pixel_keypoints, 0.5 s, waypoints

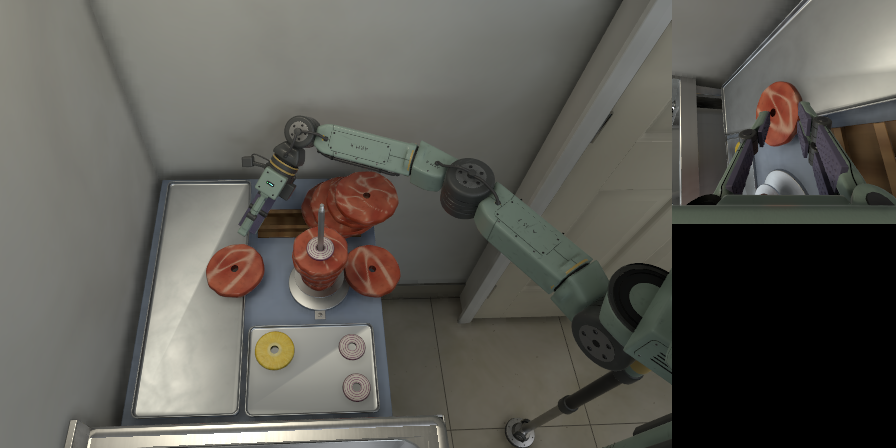R -199 3 1185, -53 81 25, 10 -23 97, 35. Base. Camera 1089, 4 -54 -84

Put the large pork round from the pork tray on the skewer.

R459442510422504501434506499 B500500500
